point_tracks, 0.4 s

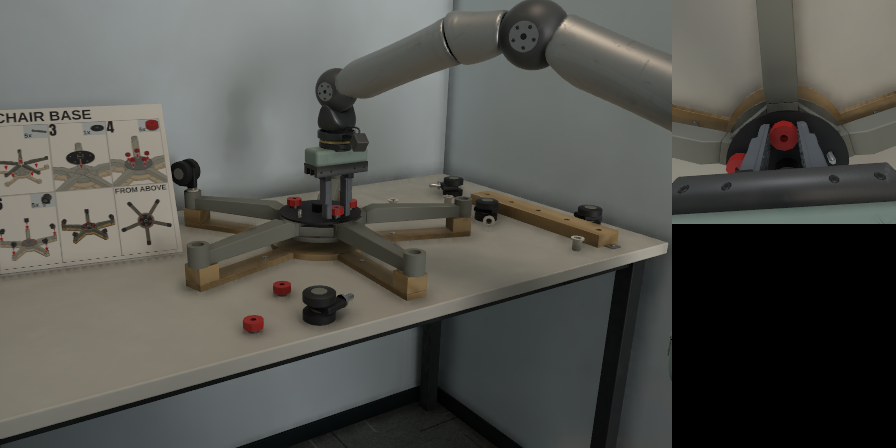R 0 -26 1226, -1 95 30, -85 15 -51, 29. Camera 427, 1 -95 -30
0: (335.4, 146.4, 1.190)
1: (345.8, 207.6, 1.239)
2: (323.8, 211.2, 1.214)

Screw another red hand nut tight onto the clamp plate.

0: (335.1, 146.4, 1.189)
1: (339.5, 209.9, 1.223)
2: (329.4, 209.0, 1.228)
